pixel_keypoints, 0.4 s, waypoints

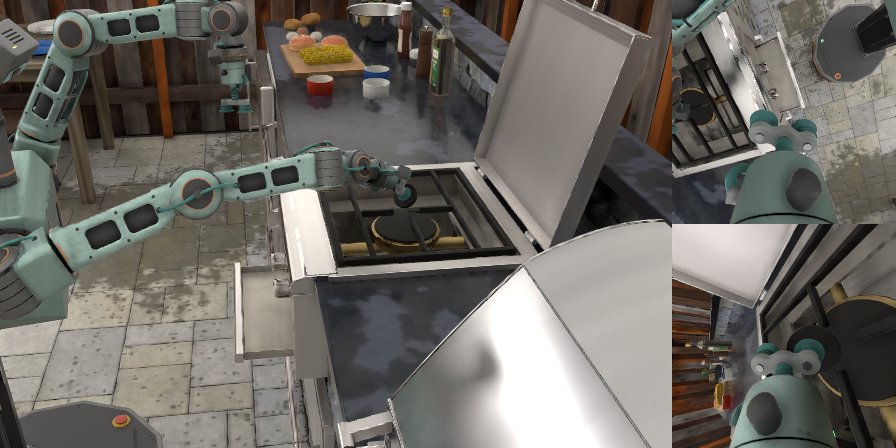R 160 -93 1587, 68 12 72, 9 97 -24, 0. L -214 -241 1507, 4 95 30, -88 -10 46, 40. Camera 1682, 0 -88 -48

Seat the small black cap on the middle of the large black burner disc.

R535438511571443508571455508 L395246500
